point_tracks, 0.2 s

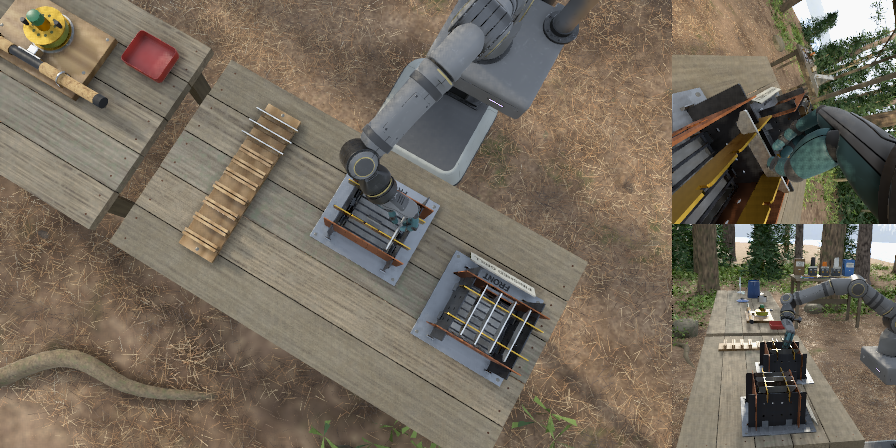R 143 -4 977, -1 48 88, 91 37 -19, 9, tips 13 28 104, 17 50 105, 3 50 105. Base. Camera 1919, 0 -14 -99
0: (407.6, 192.4, 0.872)
1: (393.1, 219.0, 0.980)
2: (405.4, 223.8, 0.975)
3: (0.013, 0.028, 0.104)
4: (0.017, 0.050, 0.105)
5: (0.003, 0.050, 0.105)
base: (0.000, 0.000, 0.000)

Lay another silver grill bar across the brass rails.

0: (397.6, 181.6, 0.855)
1: (380.4, 207.1, 0.965)
2: (394.3, 215.1, 0.958)
3: (0.013, 0.026, 0.105)
4: (0.017, 0.053, 0.105)
5: (0.003, 0.054, 0.105)
